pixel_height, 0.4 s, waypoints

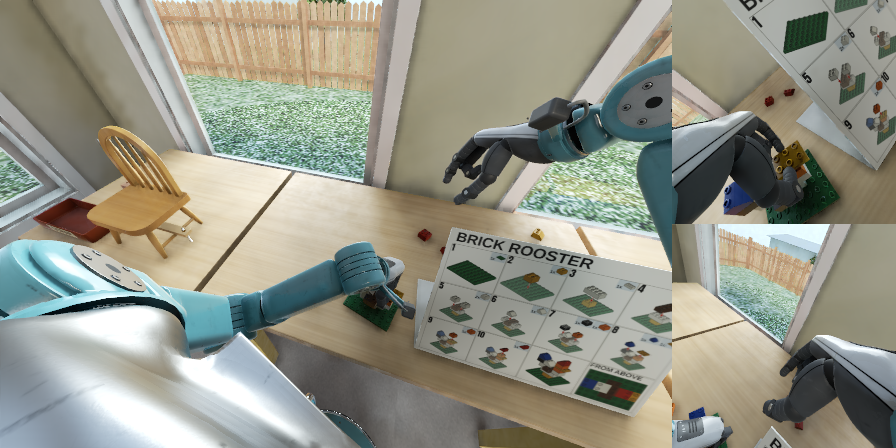R 210 239 322, -37 93 1, 2 0 100, 27, tips 15 18 125, 16 75 126, 6 43 74. L 127 499 250, 11 99 -12, -55 -5 -84, 16, tips 17 -24 107, 17 -66 109, 6 -45 62. Base. Head 36 46. Camera 585, 0 72 69, 100 0 0

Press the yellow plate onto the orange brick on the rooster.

R454185346500500500499t500500500m500500499 L388293083500500500485t499494496i502511495m500500500 B500500500
